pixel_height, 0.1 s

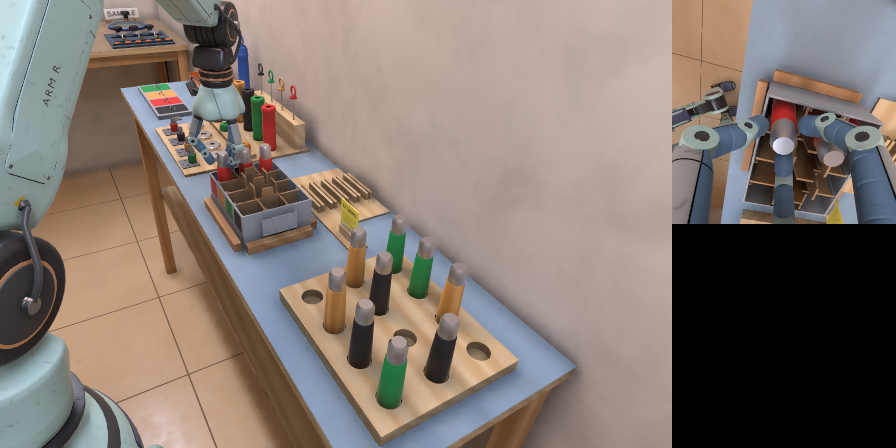R -206 423 835, -1 100 1, 96 1 27, 32, tips 0 -24 147, 20 11 146, -21 12 146. Base. Camera 518, 3 57 82, 100 -5 0

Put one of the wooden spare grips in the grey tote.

R222154099500500500501t500500500i499500500m500500501 B500500500
